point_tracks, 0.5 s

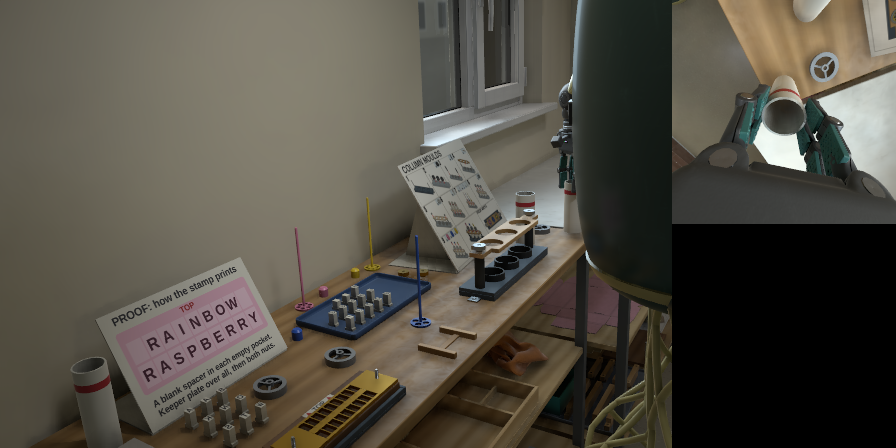R 650 -111 1694, 9 96 28, -24 -26 94, 47. Camera 558, -8 -96 -27
0: (574.4, 138.4, 1.660)
1: (580.8, 184.6, 1.662)
2: (566.2, 179.8, 1.725)

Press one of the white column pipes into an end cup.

0: (565.0, 114.4, 1.598)
1: (573.0, 161.7, 1.607)
2: (555.8, 159.1, 1.656)
